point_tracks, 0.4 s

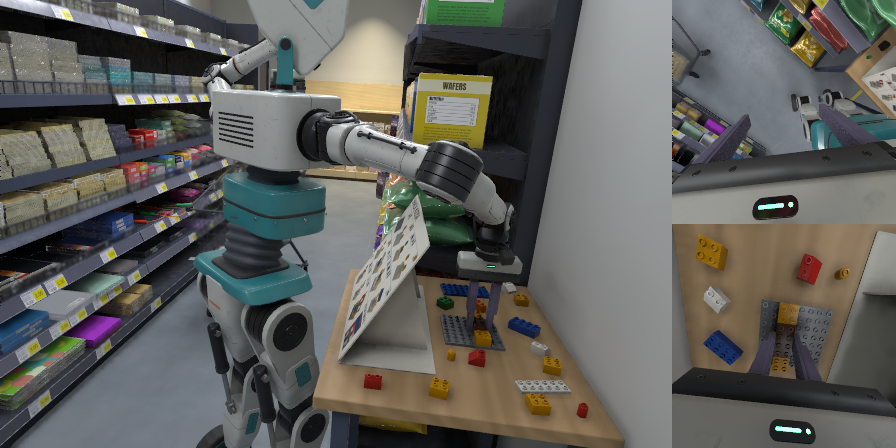R 328 229 1020, -5 96 28, -99 -9 11, 31. L -162 -331 1461, -5 96 28, 65 25 -72, 128. Base. Camera 520, 5 -96 -29
0: (485.7, 274.6, 0.987)
1: (489.4, 324.3, 1.018)
2: (466.7, 321.8, 1.023)
10: (286.4, 83.7, 1.427)
11: (298.9, 124.0, 1.408)
12: (273.2, 120.1, 1.514)
base: (0.000, 0.000, 0.000)

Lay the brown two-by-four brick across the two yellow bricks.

0: (486.2, 275.0, 0.984)
1: (493.0, 324.9, 1.016)
2: (463.6, 321.7, 1.023)
10: (287.1, 83.6, 1.426)
11: (299.5, 124.0, 1.407)
12: (273.7, 120.0, 1.513)
